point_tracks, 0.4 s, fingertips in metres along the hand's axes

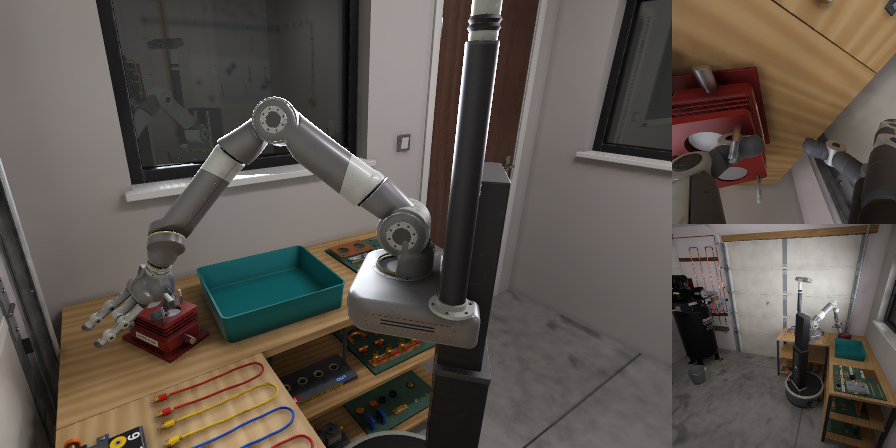R -530 270 1047, -40 85 35, -55 8 -83, 46, tips 0 -36 158, 30 122 159, 0 33 160, -30 125 157. Base. Camera 753, 0 -94 -35
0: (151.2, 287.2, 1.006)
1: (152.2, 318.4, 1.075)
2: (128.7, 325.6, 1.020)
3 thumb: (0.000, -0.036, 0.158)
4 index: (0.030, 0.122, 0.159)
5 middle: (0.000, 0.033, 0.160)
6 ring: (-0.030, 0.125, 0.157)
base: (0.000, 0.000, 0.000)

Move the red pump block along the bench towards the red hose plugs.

0: (148.5, 292.1, 0.972)
1: (149.3, 324.2, 1.038)
2: (130.4, 329.6, 1.000)
3 thumb: (0.000, -0.019, 0.151)
4 index: (0.030, 0.125, 0.156)
6 ring: (-0.030, 0.124, 0.158)
base: (0.000, 0.000, 0.001)
